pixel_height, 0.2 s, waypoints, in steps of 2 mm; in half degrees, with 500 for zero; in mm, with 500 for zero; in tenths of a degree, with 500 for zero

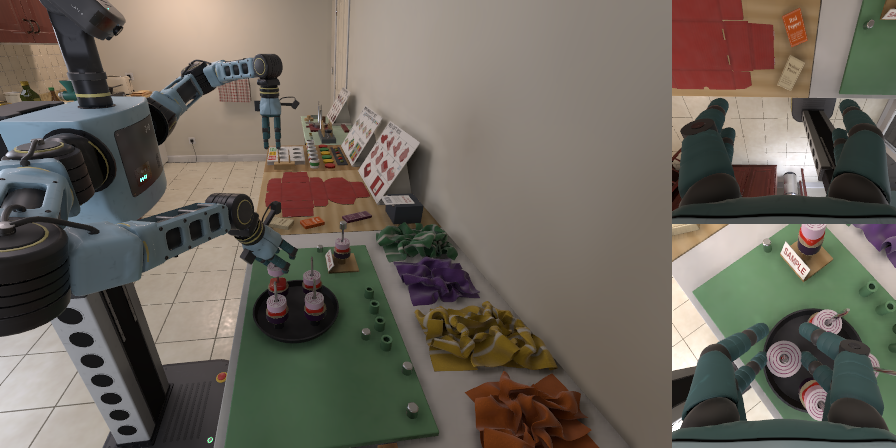R -124 446 633, 29 82 50, 87 0 -50, 31, tips 19 -23 131, 19 24 131, -19 25 131, -19 -25 131. L -204 274 1073, 0 100 0, 14 0 -99, 112, tips 19 66 131, 19 -66 131, -19 -66 131, -19 66 131. Base. Camera 1444, 1 48 88, 100 -2 0

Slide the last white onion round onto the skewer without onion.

R279267486500500500501t500500500i500500499m500487497r500513496 L272139585 B500500500
